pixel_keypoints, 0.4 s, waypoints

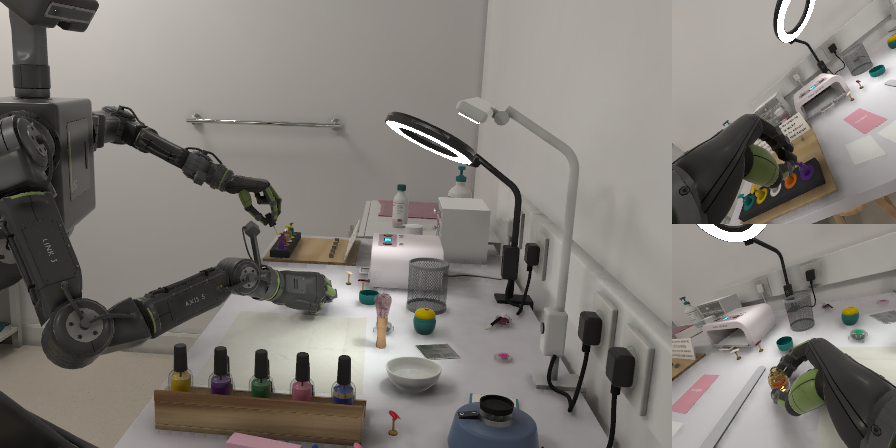R -47 148 1389, 13 40 91, 99 -9 -10, 23, tips 15 28 124, 24 68 125, 7 66 125, -10 43 56, -22 42 51. L -169 -15 1723, 45 88 16, -89 43 13, 8, tips 15 -35 124, 24 -59 125, 6 -58 125, -10 -43 56, -22 -41 51. Base. Camera 455, 3 -98 -21

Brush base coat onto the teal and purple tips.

R466579500470608500482606501t503529489i497480493m499488496r500500500l501499501 L415423499433489499440483500t504485495i498512496m500503499r500500500l500500500
